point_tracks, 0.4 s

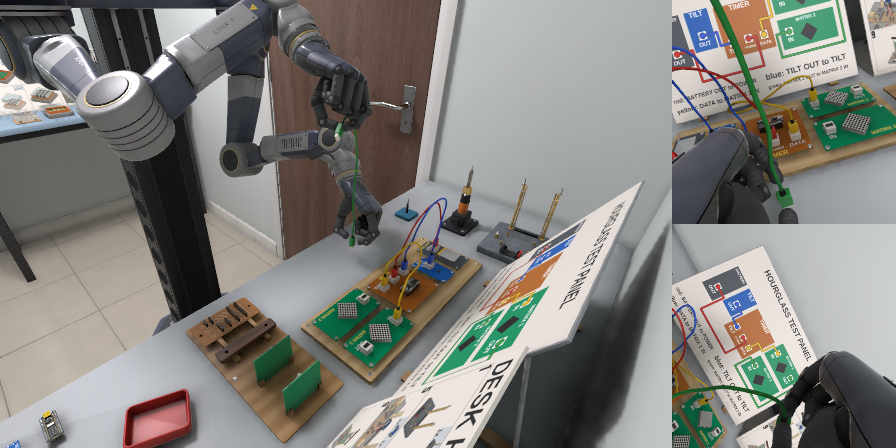R 9 -146 566, -2 99 12, 89 7 -46, 0, tips 18 36 106, 19 54 108, 7 45 63, -10 42 56, -22 42 51. L 35 42 760, -23 96 16, -79 -28 54, 13, tips 17 -27 106, 17 -67 108, 6 -44 74, -10 -40 66, -21 -39 59. Base. Camera 491, 1 -85 -53
0: (342.2, 54.0, 0.552)
1: (334.9, 132.5, 0.571)
2: (346.0, 132.0, 0.561)
3: (0.018, 0.036, 0.106)
4: (0.019, 0.054, 0.108)
5: (0.007, 0.045, 0.063)
6: (-0.010, 0.042, 0.056)
7: (-0.022, 0.042, 0.051)
10: (364.9, 188.3, 0.741)
11: (344.9, 240.0, 0.769)
12: (357.5, 244.9, 0.751)
13: (0.017, -0.027, 0.106)
14: (0.017, -0.067, 0.108)
15: (0.006, -0.044, 0.074)
16: (-0.010, -0.040, 0.066)
17: (-0.021, -0.039, 0.059)
base: (0.000, 0.000, 0.000)

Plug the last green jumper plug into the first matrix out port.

0: (342.3, 53.9, 0.552)
1: (334.9, 132.4, 0.571)
2: (346.0, 131.9, 0.562)
3: (0.021, 0.055, 0.094)
4: (0.023, 0.036, 0.095)
7: (-0.021, 0.042, 0.051)
10: (364.2, 189.0, 0.740)
11: (345.2, 241.2, 0.767)
12: (355.3, 245.2, 0.752)
13: (0.017, -0.031, 0.106)
14: (0.017, -0.062, 0.108)
15: (0.006, -0.044, 0.075)
16: (-0.011, -0.040, 0.066)
17: (-0.021, -0.040, 0.059)
